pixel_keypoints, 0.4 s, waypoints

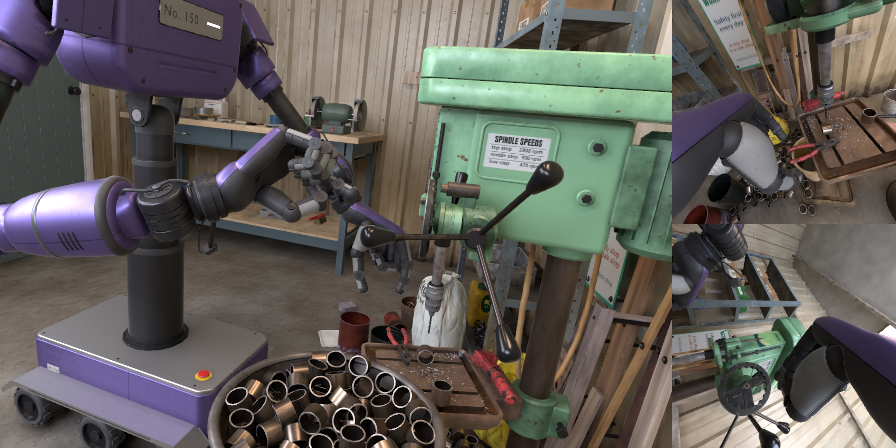R 21 -66 874, 97 25 -6, 25 -86 45, 0, tips 37 77 140, 30 82 218, 11 76 130, -17 70 116, -39 68 105. L 128 170 1243, -3 100 -7, -99 -4 -16, 49, tips 26 -30 218, 27 -134 220, 11 -76 130, -17 -70 115, -37 -68 104. Camera 612, 9 -96 -25

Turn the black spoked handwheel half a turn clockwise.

done
